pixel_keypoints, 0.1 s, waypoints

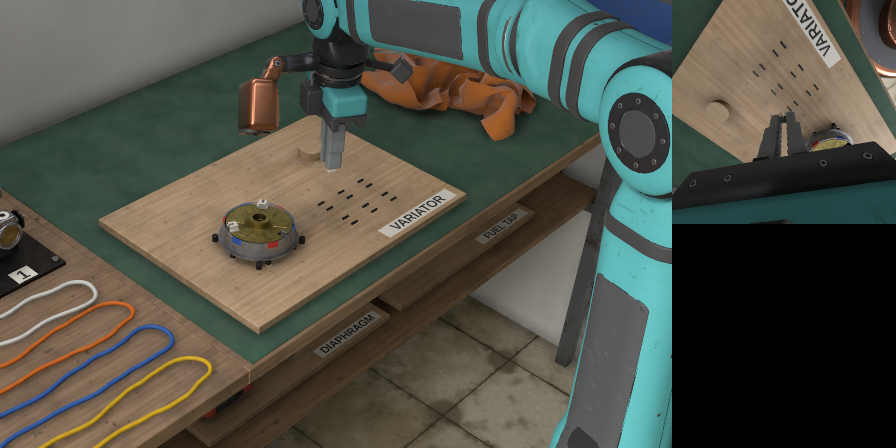R -7 -92 1516, -7 81 59, 33 57 -75, 9. Camera 893, 7 -81 -58

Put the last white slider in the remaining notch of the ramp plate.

R470322455467436455463448459
